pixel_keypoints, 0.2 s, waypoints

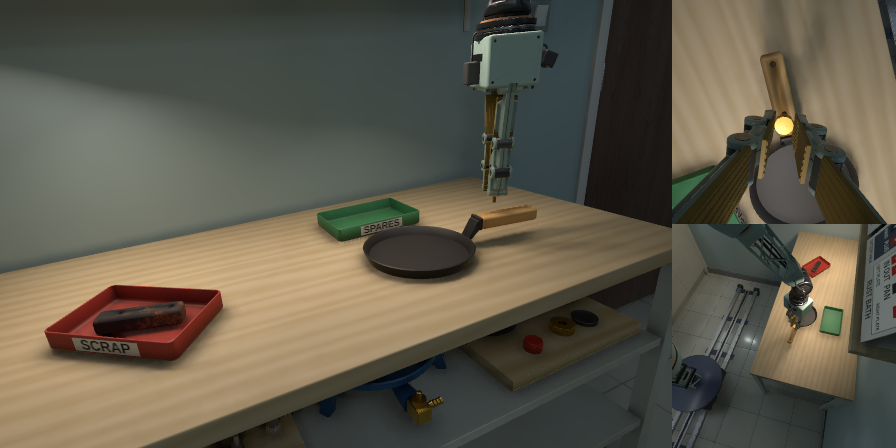R 291 -80 721, 7 94 34, -9 35 -93, 22. Camera 1115, -8 -94 -34

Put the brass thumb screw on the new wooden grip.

R662347507656442501660450514
